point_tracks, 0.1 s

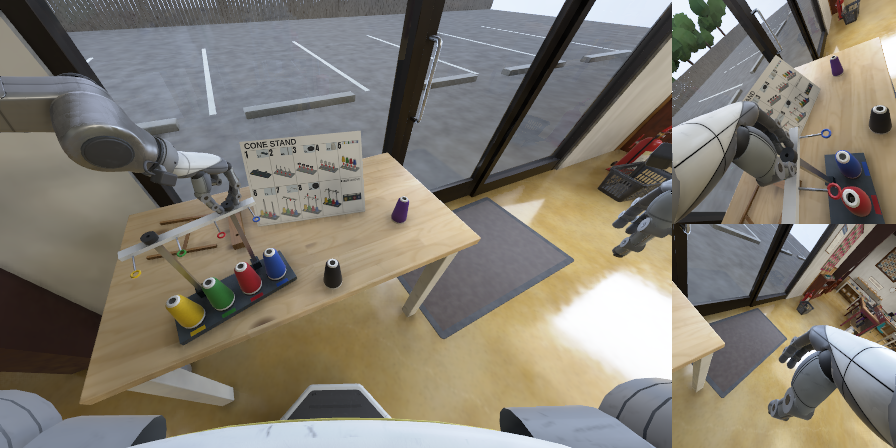R 493 20 382, 0 67 74, 76 -49 44, 60, tips 12 12 134, 26 89 136, 7 89 135, -11 43 71. L -251 -49 511, 0 67 75, -46 66 -59, 20, tips 15 -31 134, 26 -67 136, 7 -67 135, -11 -47 60. Base. Camera 639, 0 -67 -74
0: (711.9, 176.4, 0.293)
1: (619.6, 247.2, 0.364)
2: (628.6, 223.1, 0.399)
3: (0.012, 0.012, 0.134)
4: (0.026, 0.089, 0.136)
5: (0.007, 0.089, 0.135)
6: (-0.011, 0.043, 0.071)
10: (202.0, 154.8, 0.422)
11: (218.5, 207.1, 0.500)
12: (231.5, 196.6, 0.523)
13: (0.015, -0.031, 0.134)
14: (0.026, -0.067, 0.136)
15: (0.007, -0.067, 0.135)
16: (-0.011, -0.047, 0.060)
base: (0.000, 0.000, 0.000)

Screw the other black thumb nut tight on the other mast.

0: (711.8, 176.4, 0.293)
1: (619.5, 247.2, 0.364)
2: (628.6, 223.1, 0.399)
3: (0.012, 0.013, 0.134)
10: (202.0, 154.6, 0.422)
11: (218.9, 207.4, 0.498)
12: (231.2, 196.2, 0.523)
13: (0.015, -0.030, 0.134)
14: (0.026, -0.068, 0.136)
15: (0.007, -0.068, 0.135)
